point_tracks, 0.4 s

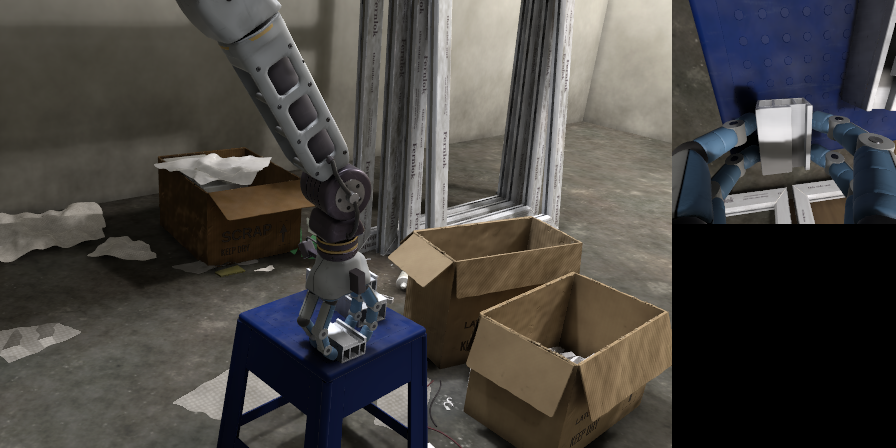R 7 173 1011, 3 89 45, 77 -30 56, 46, tips 18 -31 146, 18 31 147, -18 32 147, -18 -31 147. Camera 854, 7 -93 -37
0: (337.3, 268.3, 0.957)
1: (322.7, 344.2, 0.992)
2: (355.8, 327.0, 1.029)
3: (0.018, -0.031, 0.146)
4: (0.018, 0.031, 0.147)
5: (-0.018, 0.032, 0.147)
6: (-0.018, -0.031, 0.147)

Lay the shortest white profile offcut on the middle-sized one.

0: (337.4, 267.1, 0.956)
1: (327.4, 340.7, 0.996)
2: (351.6, 328.2, 1.023)
3: (0.018, -0.018, 0.142)
4: (0.018, 0.009, 0.140)
5: (-0.018, 0.009, 0.140)
6: (-0.018, -0.010, 0.140)
